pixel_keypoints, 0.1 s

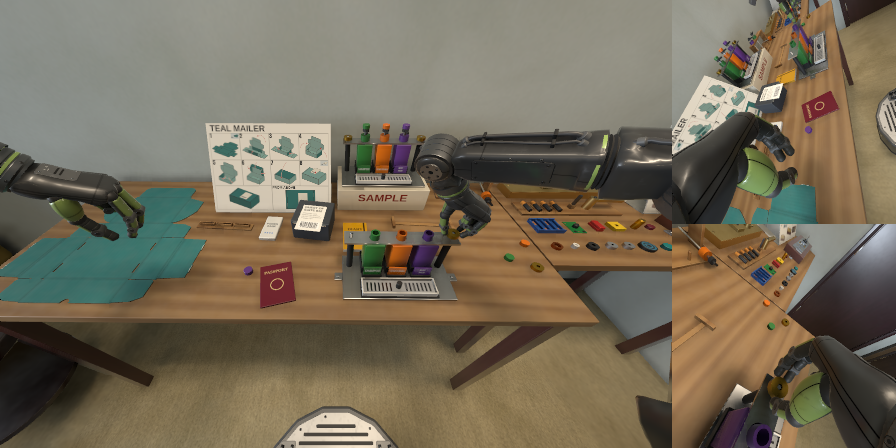R 288 15 544, 0 73 68, 100 1 -1, 26, tips 13 25 124, 25 66 125, 6 66 126, -11 43 56, -22 42 51. L -398 14 415, 0 73 68, -88 32 -34, 14, tips 15 -32 124, 23 -61 126, 7 -61 125, -10 -40 66, -21 -39 59. Base. Head 0 43. Camera 531, 0 -73 -68

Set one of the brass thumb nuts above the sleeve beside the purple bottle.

R638444493608512477626502511t501495500i499506500m500508499r500498506l500499503 L232425496274514497296505497t500500500i500499500m500499499r500500500l500500500 B500500500 E500500
